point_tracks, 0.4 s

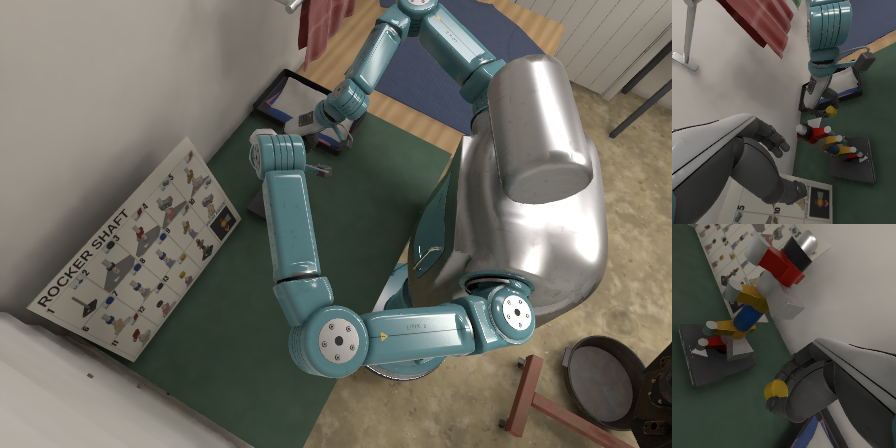R -97 -197 1073, -12 36 92, -99 -7 -10, 22, tips 15 26 124, 21 64 126, 4 63 125. L -147 -110 836, -25 44 86, 25 89 -38, 49, tips 15 -14 125, 21 -79 126, 5 -79 125. Base. Camera 1012, 11 -43 -90
0: (299.6, 120.3, 0.962)
1: (305.9, 148.3, 1.075)
2: (289.8, 146.8, 1.071)
3: (0.015, 0.026, 0.124)
4: (0.021, 0.064, 0.126)
5: (0.004, 0.063, 0.125)
10: (269.5, 131.5, 0.733)
11: (266.2, 183.5, 0.823)
12: (259.8, 154.9, 0.850)
13: (0.015, -0.014, 0.125)
14: (0.021, -0.079, 0.126)
15: (0.005, -0.079, 0.125)
base: (0.000, 0.000, 0.000)

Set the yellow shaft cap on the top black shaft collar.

0: (309.1, 98.2, 0.884)
1: (311.4, 129.9, 0.997)
2: (300.4, 130.5, 0.992)
3: (0.019, 0.058, 0.112)
4: (0.020, 0.042, 0.117)
5: (0.004, 0.053, 0.121)
10: (255.5, 168.7, 0.698)
11: (254.7, 219.2, 0.788)
12: (246.7, 188.4, 0.814)
13: (0.015, -0.015, 0.125)
